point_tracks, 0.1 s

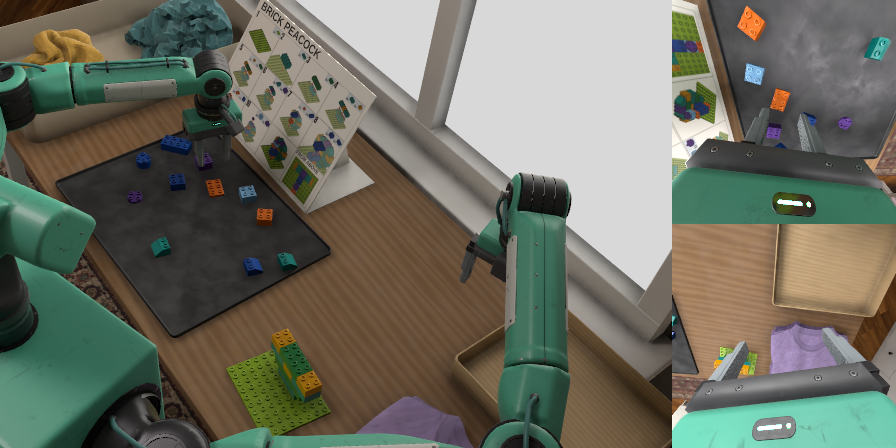R 257 110 1236, -10 68 72, 81 48 -34, 110. L -256 -140 1631, -10 69 72, -90 25 -36, 44. Camera 1225, 10 -68 -73
0: (518.8, 242.0, 1.149)
1: (462.5, 272.0, 1.258)
2: (535.0, 314.2, 1.214)
10: (211.4, 110.1, 1.545)
11: (197.4, 158.9, 1.620)
12: (226.5, 152.3, 1.643)

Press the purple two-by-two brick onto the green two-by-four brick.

0: (518.7, 242.0, 1.150)
1: (462.5, 272.0, 1.258)
2: (535.0, 314.2, 1.214)
10: (204.9, 103.4, 1.589)
11: (191.4, 150.8, 1.665)
12: (219.9, 144.5, 1.688)
